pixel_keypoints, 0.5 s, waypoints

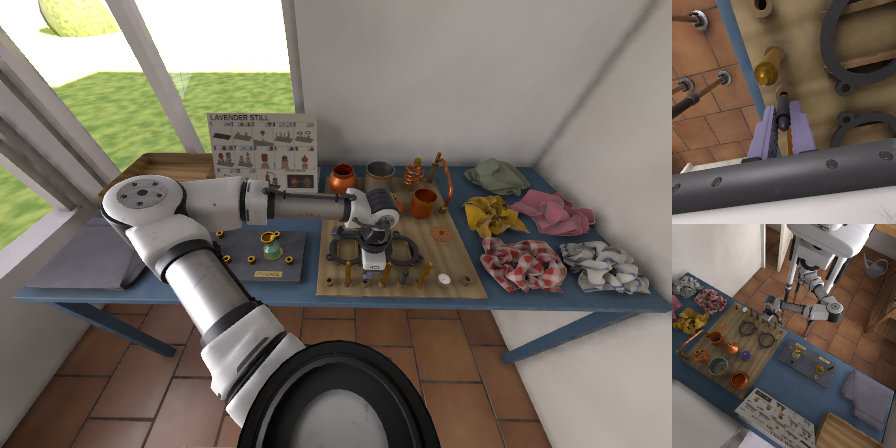R 84 124 602, 0 68 73, 2 -73 68, 15. Base. Camera 612, 0 -68 -74

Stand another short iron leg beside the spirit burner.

R515471405513529428513519413 B500500500
